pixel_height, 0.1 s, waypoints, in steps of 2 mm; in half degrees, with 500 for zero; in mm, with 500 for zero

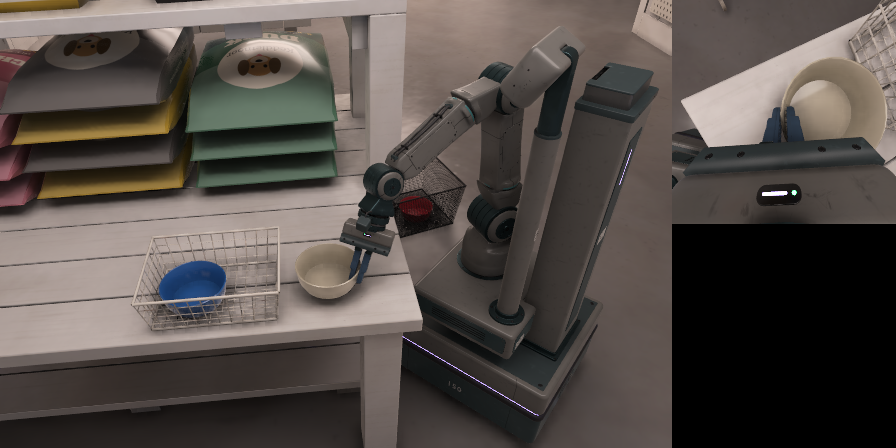R 15 823 869, -28 89 -35, -94 -18 30, 7. Camera 1441, -2 61 79, 100 4 0

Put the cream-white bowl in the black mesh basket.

R355261329500500501493
